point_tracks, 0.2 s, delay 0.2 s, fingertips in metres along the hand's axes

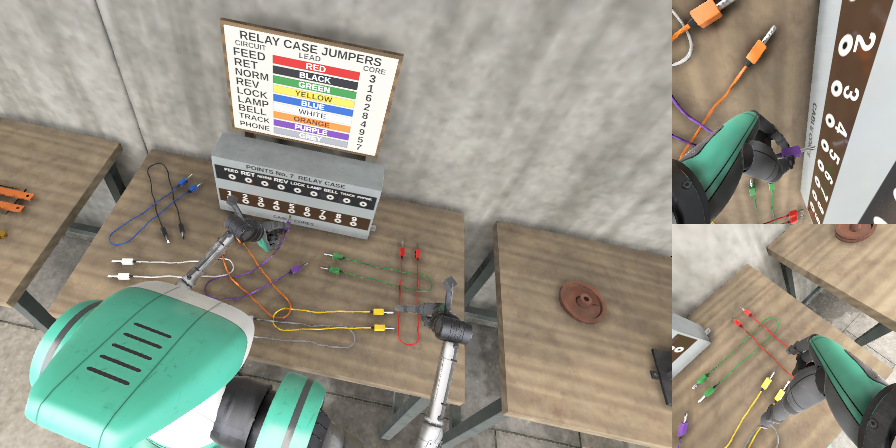R 212 224 1161, -65 0 76, 76 6 65, 71, tips 15 -12 123, 15 104 124, 6 44 75, -9 40 67, -22 39 60. L -164 13 1373, 78 -20 59, 42 -53 -74, 2, tips 16 -35 123, 16 -59 125, 7 -45 63, -10 -43 56, -22 -42 51. Base. Camera 2055, 11 -59 -80
0: (451.2, 313.0, 1.069)
1: (402.2, 307.1, 1.131)
2: (423.7, 304.8, 1.190)
3 thumb: (0.015, -0.012, 0.123)
4 index: (0.015, 0.104, 0.124)
5 middle: (0.006, 0.044, 0.075)
6 ring: (-0.009, 0.040, 0.067)
7 little: (-0.022, 0.039, 0.060)
10: (250.0, 235.4, 1.303)
11: (284.8, 225.3, 1.365)
12: (282.6, 228.9, 1.381)
13 thumb: (0.016, -0.035, 0.123)
14 index: (0.016, -0.059, 0.125)
15 middle: (0.007, -0.045, 0.063)
16 ring: (-0.010, -0.043, 0.056)
17 little: (-0.022, -0.042, 0.051)
base: (0.000, 0.000, 0.000)

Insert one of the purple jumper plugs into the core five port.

0: (451.1, 312.9, 1.070)
1: (402.1, 307.1, 1.131)
2: (423.7, 304.7, 1.190)
4 index: (0.015, 0.106, 0.124)
5 middle: (0.006, 0.044, 0.074)
6 ring: (-0.010, 0.040, 0.066)
7 little: (-0.021, 0.039, 0.059)
10: (250.1, 233.2, 1.308)
11: (285.0, 223.1, 1.369)
12: (283.1, 226.3, 1.384)
13 thumb: (0.018, -0.051, 0.117)
14 index: (0.019, -0.042, 0.118)
17 little: (-0.021, -0.041, 0.051)
